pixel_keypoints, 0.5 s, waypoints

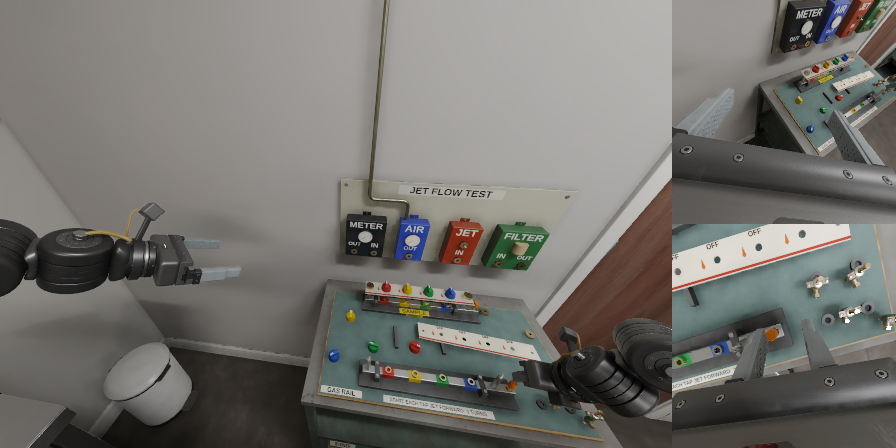R 461 372 534, 8 58 81, 97 13 -19, 40. L -245 72 486, 65 9 75, 67 40 -63, 110. Base. Camera 713, 0 -84 -55

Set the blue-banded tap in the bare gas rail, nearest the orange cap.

R763707561715741488746748494 L317550499 B500500500
